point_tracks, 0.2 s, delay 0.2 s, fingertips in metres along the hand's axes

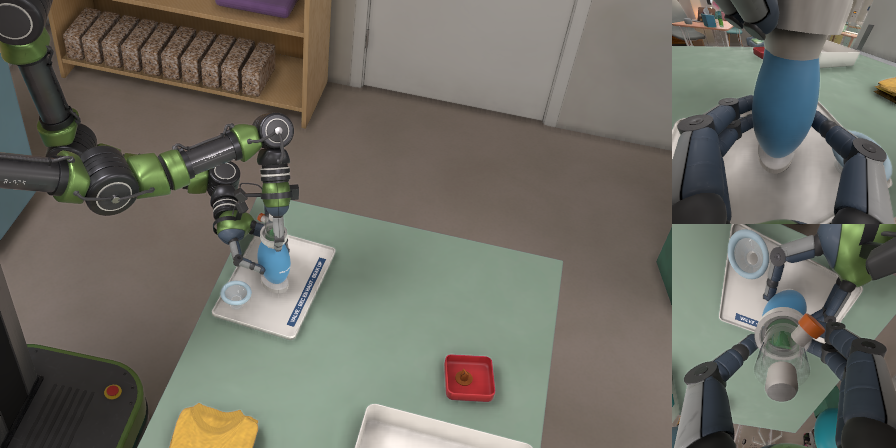R -127 19 1930, -5 70 72, -15 -71 68, 49, tips 0 -35 145, 12 33 147, -12 30 146. L -143 79 1996, 73 64 -26, -65 51 -56, 54, tips 0 35 144, 12 -37 146, -12 -37 146. Base. Camera 2414, 5 -70 -72
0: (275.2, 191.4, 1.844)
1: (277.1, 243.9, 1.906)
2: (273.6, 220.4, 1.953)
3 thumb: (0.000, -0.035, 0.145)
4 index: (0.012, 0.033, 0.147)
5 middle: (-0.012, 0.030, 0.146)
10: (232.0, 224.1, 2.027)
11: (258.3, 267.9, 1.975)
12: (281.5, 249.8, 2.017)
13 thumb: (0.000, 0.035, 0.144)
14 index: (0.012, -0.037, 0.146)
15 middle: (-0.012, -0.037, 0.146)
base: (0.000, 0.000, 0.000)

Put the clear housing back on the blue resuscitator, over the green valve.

0: (275.0, 191.9, 1.843)
1: (284.5, 244.3, 1.906)
2: (265.6, 220.5, 1.952)
3 thumb: (0.000, -0.041, 0.145)
4 index: (0.012, 0.040, 0.147)
5 middle: (-0.012, 0.038, 0.146)
10: (231.8, 224.3, 2.027)
11: (260.4, 266.2, 1.980)
12: (278.9, 251.9, 2.014)
13 thumb: (0.000, 0.006, 0.135)
14 index: (0.012, -0.013, 0.141)
15 middle: (-0.012, -0.011, 0.140)
